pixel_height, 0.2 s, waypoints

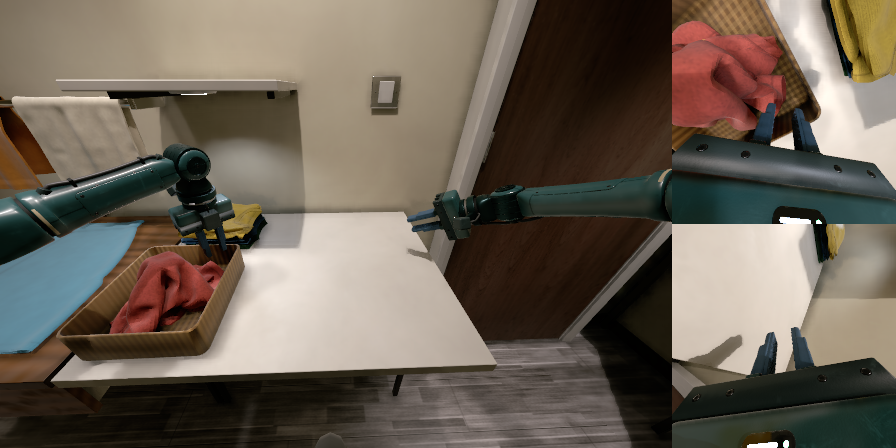R 213 314 518, -71 52 47, -49 -85 20, 21. L -290 329 429, -4 100 3, 67 1 74, 24. Base. Head -1 31. Camera 426, 0 52 85, 100 0 0

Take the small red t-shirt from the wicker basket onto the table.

R414223112500501501500 L213251087499491499506 B500500500
